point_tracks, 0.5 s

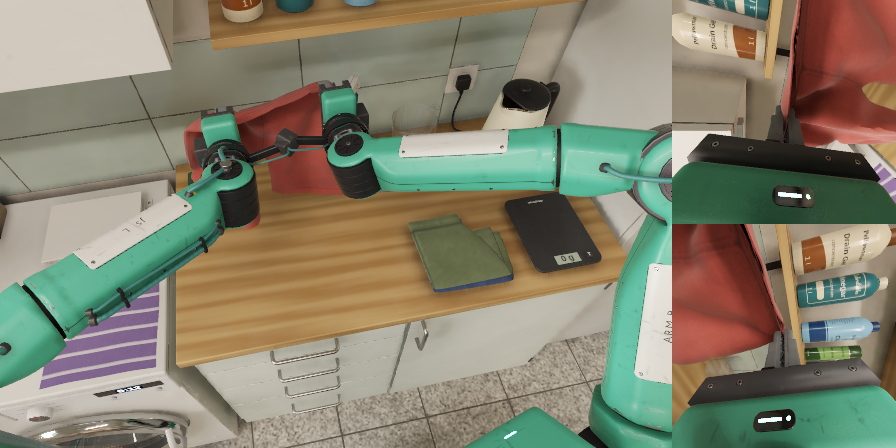R -18 -226 778, -23 -70 68, -5 -69 -73, 3. L -188 -178 760, -23 -66 71, 7 72 69, 4. Base. Camera 1871, -2 -56 -83
0: (341.1, 129.4, 0.697)
1: (324.6, 95.6, 0.786)
2: (323.8, 83.5, 0.769)
10: (226.2, 156.0, 0.675)
11: (223.6, 121.8, 0.769)
12: (220.1, 109.0, 0.752)
base: (0.000, 0.000, 0.000)

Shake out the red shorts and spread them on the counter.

0: (339.9, 130.9, 0.697)
1: (324.5, 99.9, 0.790)
2: (323.6, 89.2, 0.776)
10: (221.2, 156.7, 0.677)
11: (220.6, 124.5, 0.773)
12: (217.6, 113.7, 0.760)
